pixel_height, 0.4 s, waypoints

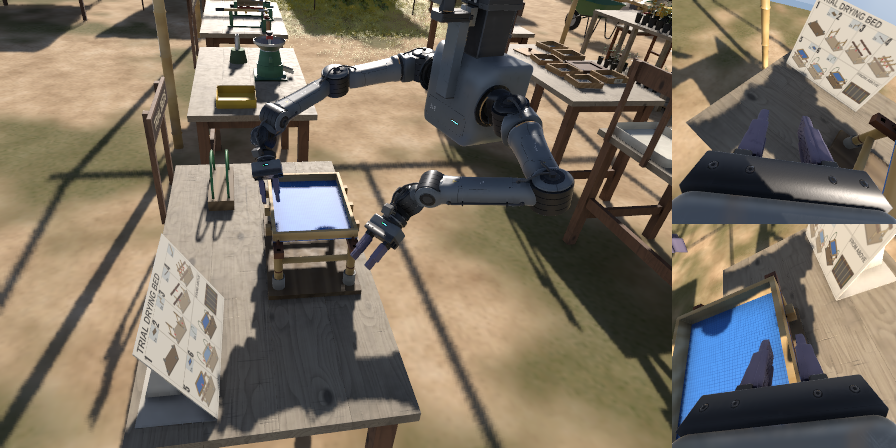R -159 834 1302, 19 68 -71, -98 17 -9, 33. L 121 807 985, -59 59 -55, -68 0 74, 42. Base. Camera 1079, 4 58 82, 100 -6 0

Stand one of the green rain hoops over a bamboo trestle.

R262185285493526495503 L362258272 B500500500
